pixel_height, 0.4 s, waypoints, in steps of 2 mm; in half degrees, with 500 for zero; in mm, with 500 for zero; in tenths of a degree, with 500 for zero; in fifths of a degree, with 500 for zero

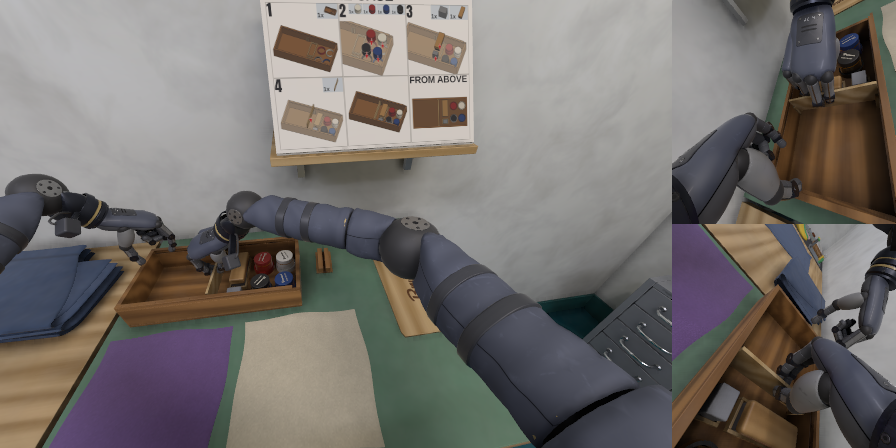R -292 457 427, -9 97 23, -99 -6 -12, 0, tips 15 38 124, 23 52 125, 7 53 125, -10 43 56, -22 42 51. L -428 419 443, 0 100 0, -72 0 -69, 31, tips 15 -15 124, 15 -78 125, 6 -44 74, -9 -41 66, -21 -39 59. Base. Head -11 37. Camera 1320, 0 60 80, 100 0 0

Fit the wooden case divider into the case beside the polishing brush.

R216271426500500498500t502521491i497489495m499491496r500499500l501499500 L156252451500500500499t500500500i500501500m500500500l500500500 B500500500
